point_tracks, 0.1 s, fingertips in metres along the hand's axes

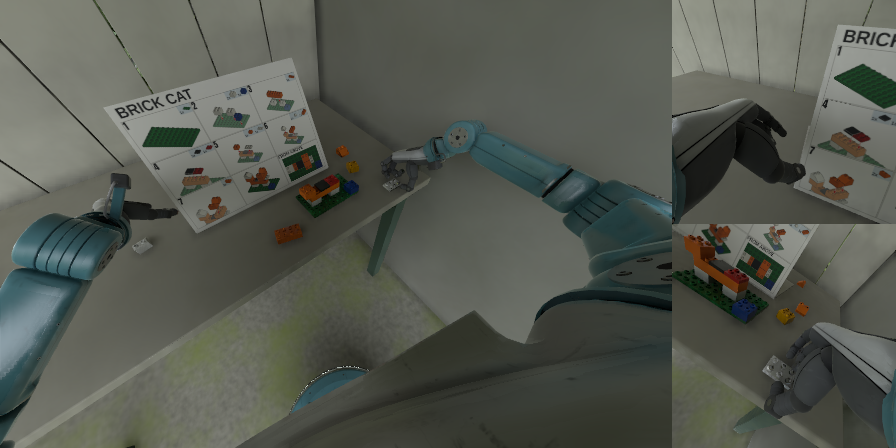R 172 -119 669, -17 69 71, -64 -62 45, 27, tips 16 18 106, 16 76 108, 6 44 74. L -383 -32 480, 20 -13 97, 97 19 -17, 34, tips 15 -13 124, 15 -80 125, 7 -44 74. Base. Camera 486, 0 -58 -81
0: (409.0, 145.8, 0.584)
1: (398.7, 187.5, 0.659)
2: (386.8, 179.0, 0.680)
3 thumb: (0.016, 0.018, 0.106)
4 index: (0.016, 0.076, 0.108)
5 middle: (0.006, 0.044, 0.074)
10: (84.7, 213.2, 0.364)
11: (167.1, 210.6, 0.476)
12: (146.0, 206.0, 0.485)
13 thumb: (0.015, -0.013, 0.124)
14 index: (0.015, -0.080, 0.125)
15 middle: (0.007, -0.044, 0.074)
base: (0.000, 0.000, 0.000)

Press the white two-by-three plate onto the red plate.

0: (409.0, 145.9, 0.585)
1: (398.7, 187.6, 0.659)
2: (386.8, 179.0, 0.680)
4 index: (0.016, 0.076, 0.107)
10: (60.3, 221.8, 0.357)
11: (147.4, 215.8, 0.472)
12: (124.8, 212.5, 0.478)
13 thumb: (0.016, -0.012, 0.124)
14 index: (0.015, -0.081, 0.125)
